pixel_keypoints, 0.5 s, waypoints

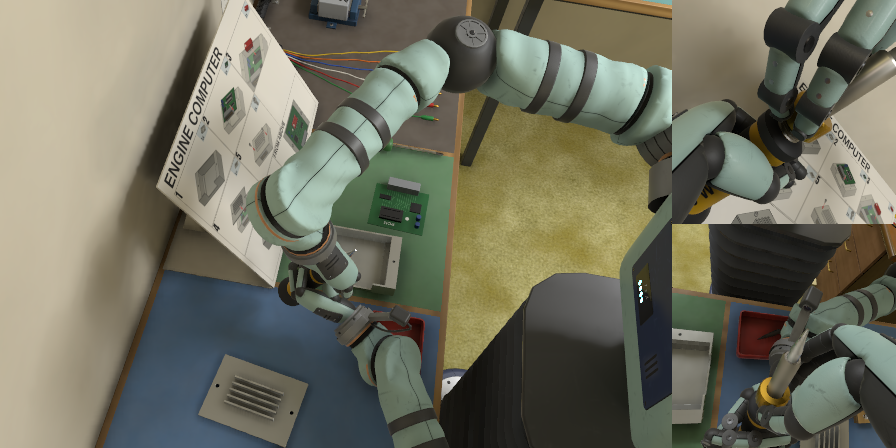R -9 60 823, -18 9 98, 66 75 5, 20, tips 11 23 104, 18 55 105, 4 55 104. L -40 36 877, -16 -94 30, 96 -7 28, 0, tips 12 -40 100, 17 -34 102, 3 -37 102. Base. Camera 1736, 6 -50 -86

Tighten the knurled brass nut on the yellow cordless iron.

R499494523494548512490571494t503513497i500490497m500497499 L484655500479533501465535501t515471479i497525480m501509494 B500500500
